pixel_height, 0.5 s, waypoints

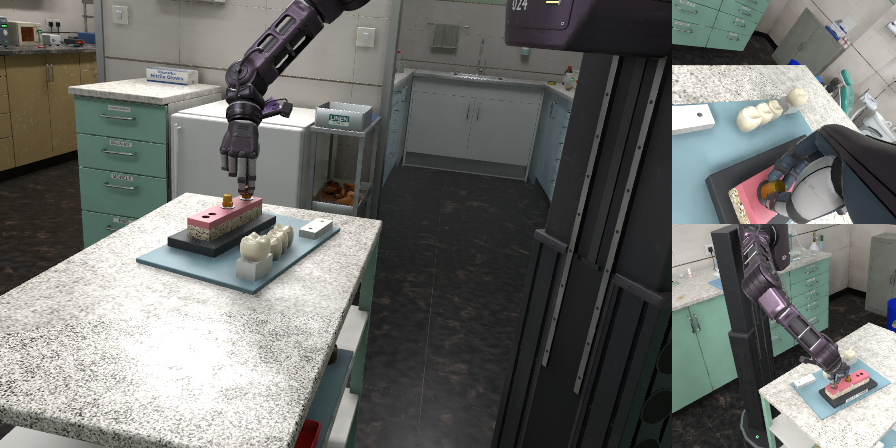R -138 280 979, -1 100 2, 8 2 -100, 7, tips 12 29 105, 20 48 106, 5 50 105, -9 34 48, -18 34 44. Base. Camera 360, 3 32 95, 100 -8 0

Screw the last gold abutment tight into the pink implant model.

R246186080499634500493t504518493i499492497m500492497r500500500l500501499 B500500500
